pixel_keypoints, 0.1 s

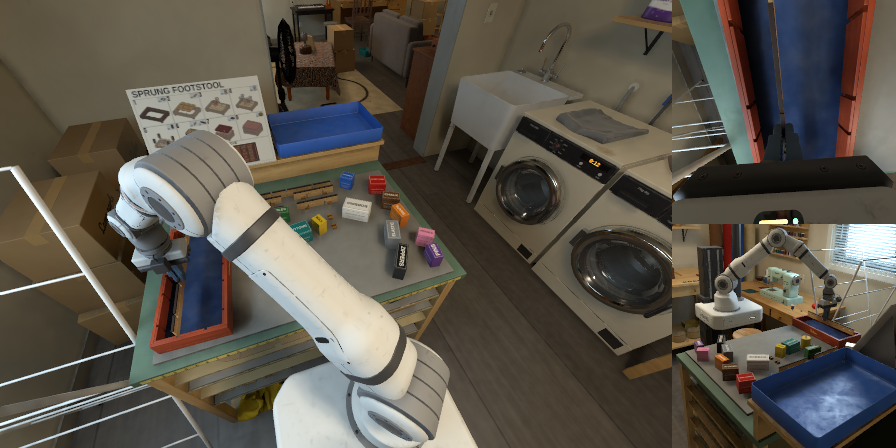R -427 142 720, 0 69 72, 96 -20 19, 4. Base. Camera 715, 0 -68 -73

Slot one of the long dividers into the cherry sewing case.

R323537501340578502346576500 B500500500
